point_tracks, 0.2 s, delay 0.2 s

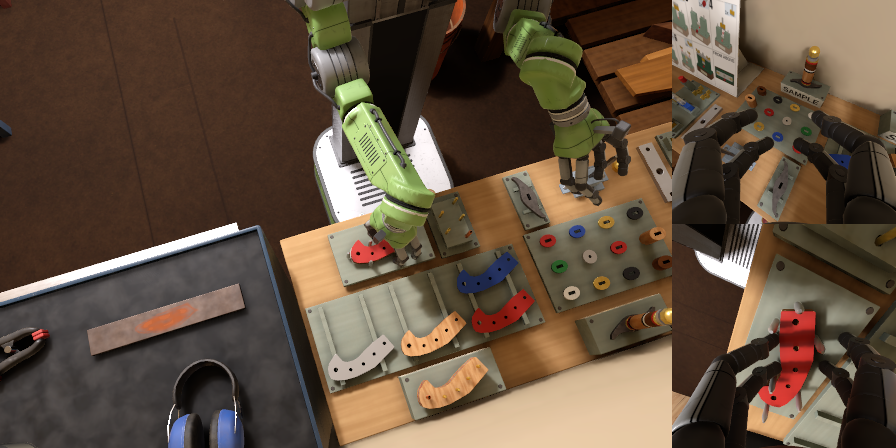R 110 29 1095, -4 26 96, 68 71 -17, 65, tips 19 -12 147, 18 69 147, -18 50 147, -18 -10 147. L 475 -75 909, 55 70 46, -70 68 -20, 60, tips 18 38 147, 18 -38 147, -18 -20 147, -18 20 147. Base. Camera 1082, -1 -29 -96
0: (394.1, 221.7, 0.979)
1: (371.9, 222.4, 1.102)
2: (399.3, 250.7, 1.088)
3: (0.019, -0.012, 0.147)
4: (0.018, 0.069, 0.147)
5: (-0.018, 0.050, 0.147)
6: (-0.018, -0.010, 0.147)
10: (576.7, 128.9, 0.854)
11: (585.4, 196.1, 0.901)
12: (611.9, 166.5, 0.917)
13: (0.018, 0.038, 0.147)
14: (0.018, -0.038, 0.147)
15: (-0.018, -0.020, 0.147)
16: (-0.018, 0.020, 0.147)
base: (0.000, 0.000, 0.000)

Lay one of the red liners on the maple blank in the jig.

0: (392.7, 220.2, 0.977)
1: (370.9, 221.3, 1.100)
2: (398.0, 249.2, 1.086)
3: (0.019, -0.011, 0.147)
4: (0.018, 0.070, 0.147)
5: (-0.018, 0.051, 0.147)
6: (-0.018, -0.007, 0.145)
10: (576.6, 129.0, 0.854)
11: (585.4, 196.0, 0.901)
12: (611.8, 166.7, 0.917)
14: (0.018, -0.037, 0.147)
